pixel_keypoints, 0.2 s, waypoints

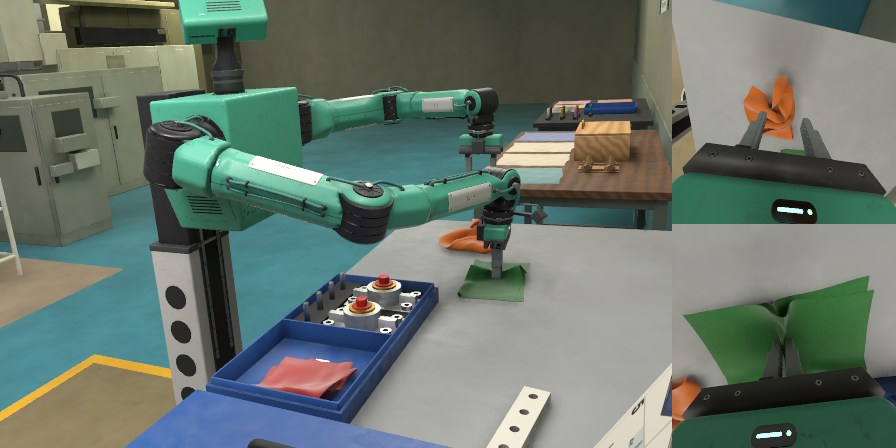R 370 110 1369, 5 96 28, -37 28 -89, 6. L 398 -123 1637, 7 96 27, 91 5 -41, 50. Base. Camera 526, -7 -96 -27

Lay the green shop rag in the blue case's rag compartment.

R660485496659558494658563499 L643367500 B500500500
